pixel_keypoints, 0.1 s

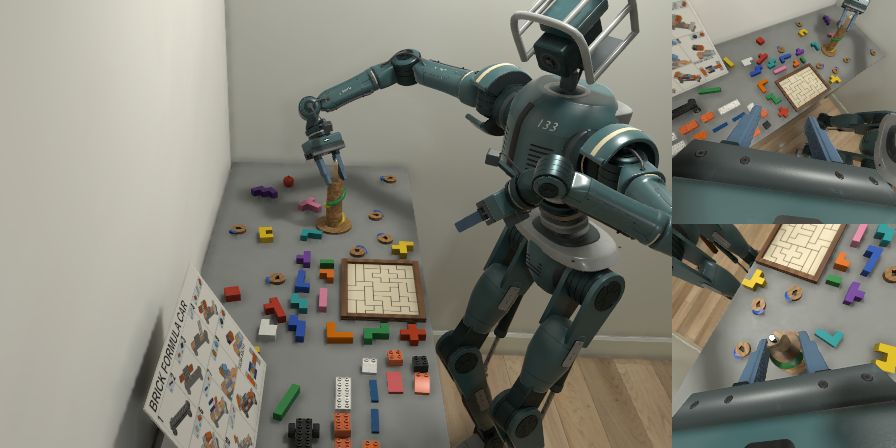R -2 -127 2180, 35 94 -2, -80 28 -54, 41. L 265 -9 1511, -52 35 78, 71 -33 62, 62. Base. Camera 1135, 3 -86 -50

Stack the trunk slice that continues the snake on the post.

R484371500509425502487436498 L678457500 B500500500
